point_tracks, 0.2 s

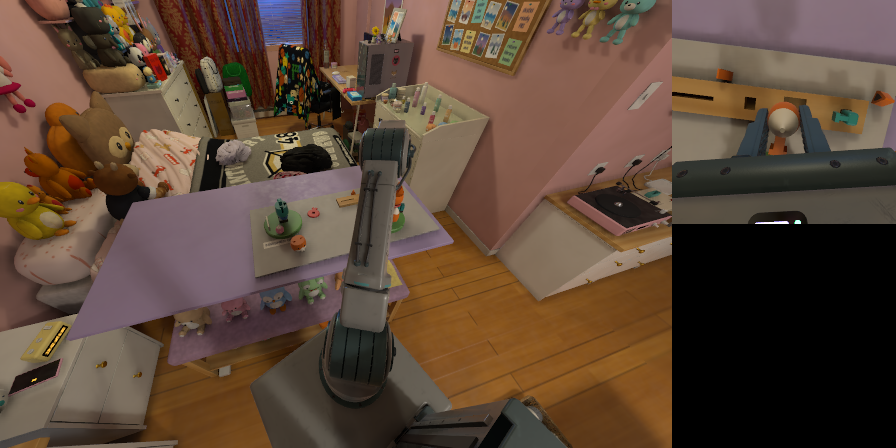R 182 -182 967, -14 46 87, 87 -36 33, 31. Camera 680, 0 -68 -73
0: (386.8, 161.3, 0.862)
1: (372.3, 182.6, 0.959)
2: (381.9, 179.1, 0.976)

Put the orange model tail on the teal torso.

0: (377.8, 156.2, 0.827)
1: (365.8, 177.8, 0.929)
2: (374.1, 175.8, 0.938)
